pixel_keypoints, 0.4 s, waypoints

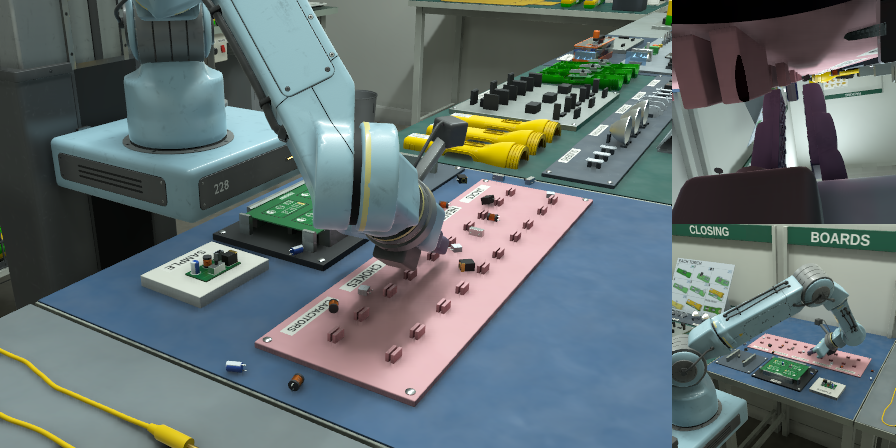R 100 19 727, 44 29 85, -85 -17 50, 13. Base. Camera 319, 0 -92 -38

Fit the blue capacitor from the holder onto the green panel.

R573397529613525504584515503
